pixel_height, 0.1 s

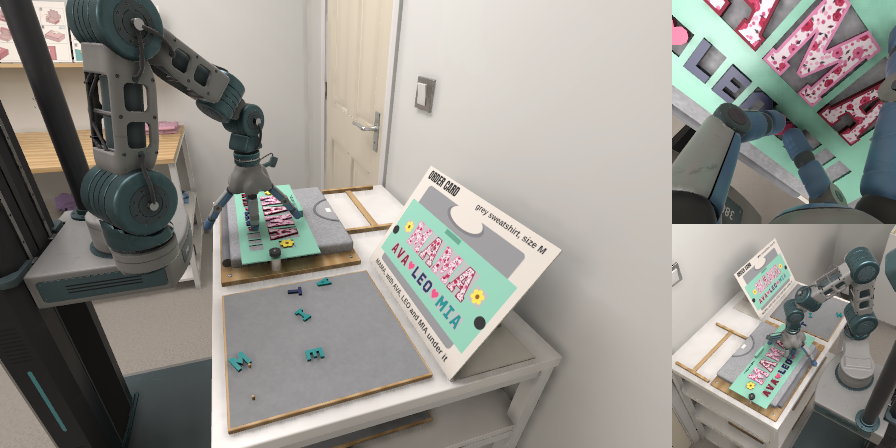R -201 438 784, 0 100 0, 29 0 -96, 4, tips 0 -12 158, 112 0 147, 0 12 158, -112 0 147. Base. Camera 507, 1 49 87, 100 -2 0

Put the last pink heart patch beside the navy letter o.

R253222067500500500496t500504498i500500500m500494497r500500500 B500500500
